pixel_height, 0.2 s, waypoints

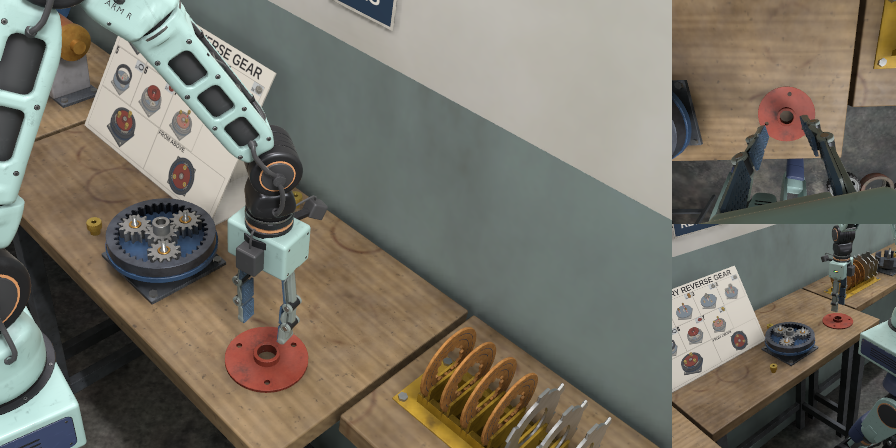R -41 846 800, -1 100 1, 84 1 -54, 58. Base. Camera 934, 5 64 77, 100 -7 0

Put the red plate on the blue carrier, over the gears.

R266327069499501499500
